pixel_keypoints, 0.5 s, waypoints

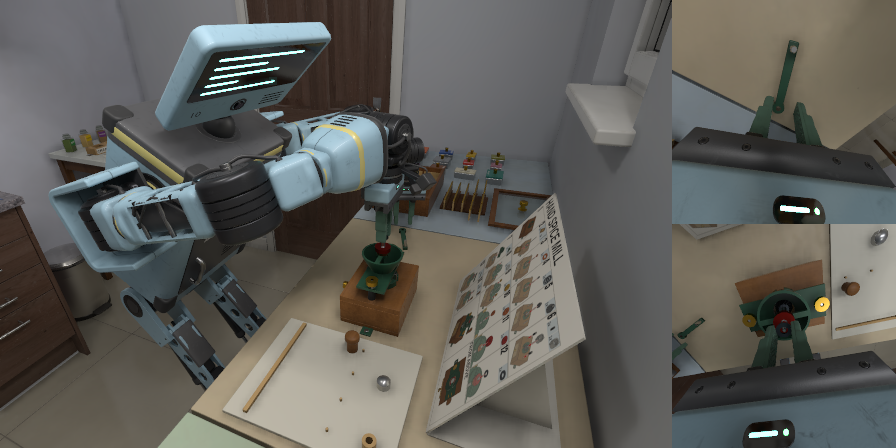R 99 19 774, 3 88 47, -40 44 -80, 21. L 198 -12 1102, 3 88 47, -100 -1 8, 30. Base. Camera 577, -3 -88 -48

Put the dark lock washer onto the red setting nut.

R547445514548518508543529518 L568436500
